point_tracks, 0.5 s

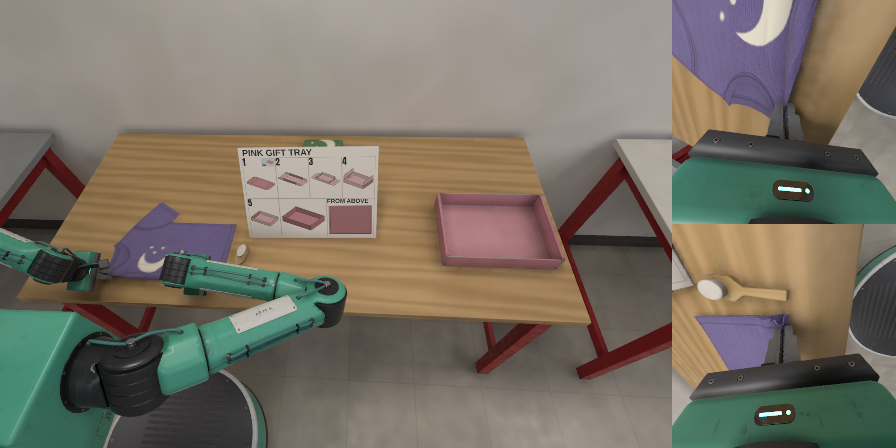R -379 165 1071, 6 24 97, -3 97 -24, 4. L -710 157 1092, 5 24 97, -4 97 -24, 4. Base. Camera 1777, -4 -58 -81
0: (192.7, 273.1, 0.955)
1: (210.9, 273.2, 1.074)
2: (210.0, 281.0, 1.069)
10: (76.8, 269.3, 0.976)
11: (105.5, 277.6, 1.089)
12: (107.0, 269.8, 1.095)
base: (0.000, 0.000, 0.000)

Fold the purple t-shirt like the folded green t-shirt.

0: (192.6, 273.2, 0.956)
1: (211.2, 270.7, 1.077)
2: (209.6, 283.8, 1.067)
10: (76.6, 269.1, 0.976)
11: (104.8, 280.0, 1.088)
12: (107.3, 267.1, 1.097)
base: (0.000, 0.000, 0.001)
